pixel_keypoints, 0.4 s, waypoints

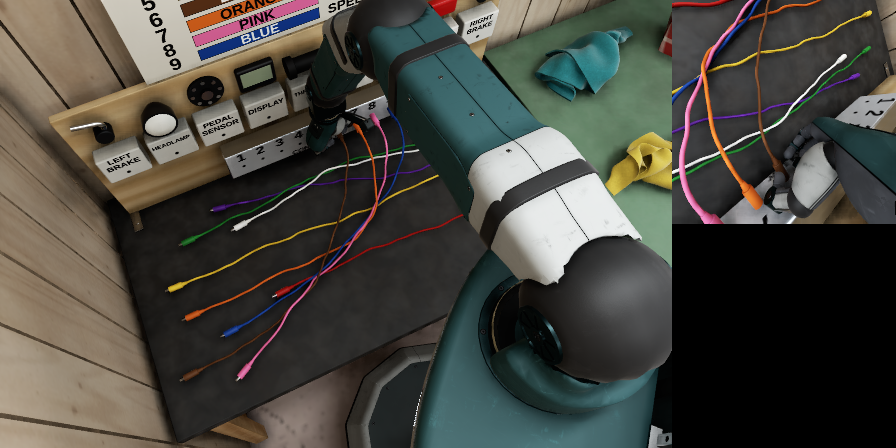R 6 -198 1130, 42 -17 89, -67 61 43, 13, tips 18 27 107, 17 67 107, 7 43 72. Base. Camera 990, -4 -44 -90

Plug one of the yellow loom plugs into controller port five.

R485378439515371446506383444t500500500i500500500m500500502 B500500500
